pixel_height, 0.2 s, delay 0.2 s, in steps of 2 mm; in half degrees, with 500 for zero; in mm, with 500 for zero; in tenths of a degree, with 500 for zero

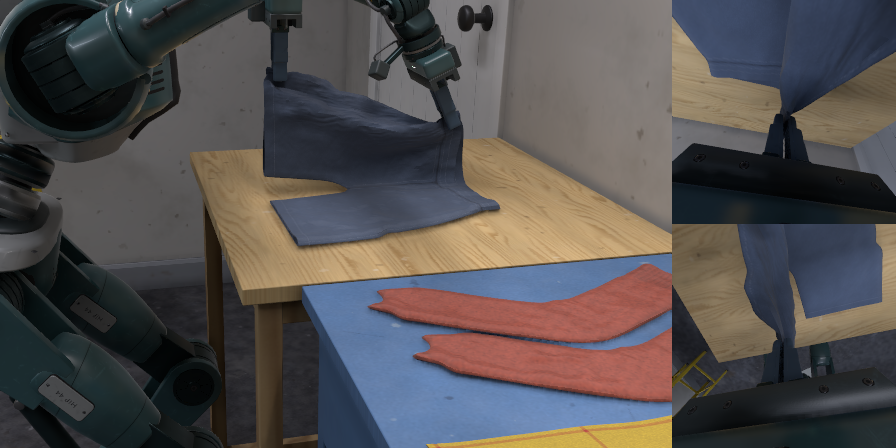R -82 223 1293, -1 100 2, 25 2 -97, 3. L 190 303 1350, 41 91 11, -24 -1 97, 5. Base. Camera 1212, 1 34 94, 100 -2 0

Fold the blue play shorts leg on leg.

R287078496510500502498 L458122456502500500497
